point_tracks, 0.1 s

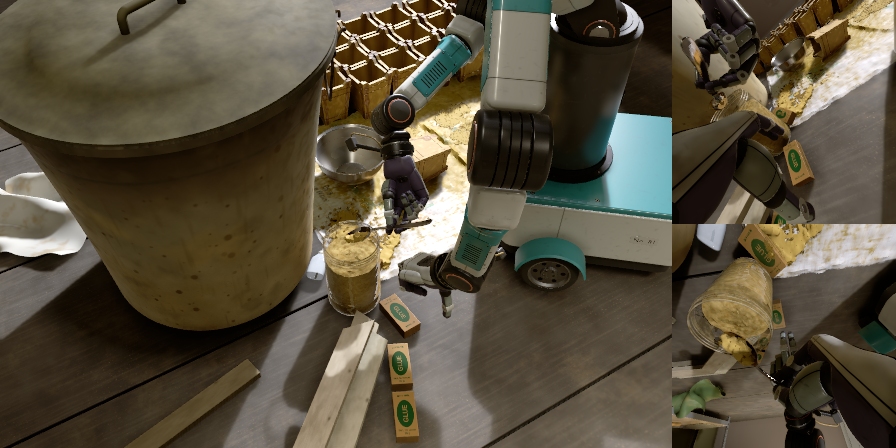R 106 4 1319, -21 76 -62, 46 63 62, 0, tips 15 41 121, 24 53 121, 6 55 122, -8 29 64, -17 31 56. L 176 134 1362, 4 69 73, 61 56 -56, 93, tips 15 10 122, 24 -103 119, 7 -105 122, -9 -31 78, -18 -32 70. Camera 1204, -4 -69 -72
0: (401.0, 179.3, 1.393)
1: (389.2, 221.9, 1.313)
2: (393.6, 228.5, 1.325)
3: (0.015, 0.041, 0.121)
4: (0.024, 0.053, 0.121)
5: (0.006, 0.055, 0.122)
6: (-0.008, 0.029, 0.064)
7: (-0.017, 0.031, 0.056)
10: (428.5, 251.5, 1.275)
11: (445.3, 310.3, 1.330)
12: (405.9, 274.5, 1.394)
13: (0.015, 0.010, 0.122)
14: (0.024, -0.103, 0.119)
15: (0.007, -0.105, 0.122)
16: (-0.009, -0.031, 0.078)
17: (-0.018, -0.032, 0.070)

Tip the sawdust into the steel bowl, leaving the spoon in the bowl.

0: (398.7, 179.4, 1.395)
1: (384.1, 220.4, 1.314)
2: (389.9, 227.1, 1.325)
3: (0.016, 0.053, 0.116)
4: (0.022, 0.047, 0.118)
5: (0.006, 0.052, 0.121)
6: (-0.008, 0.029, 0.063)
7: (-0.017, 0.031, 0.057)
10: (428.5, 251.5, 1.274)
11: (445.3, 310.3, 1.330)
12: (405.8, 274.5, 1.393)
14: (0.024, -0.104, 0.119)
15: (0.007, -0.105, 0.123)
16: (-0.009, -0.031, 0.077)
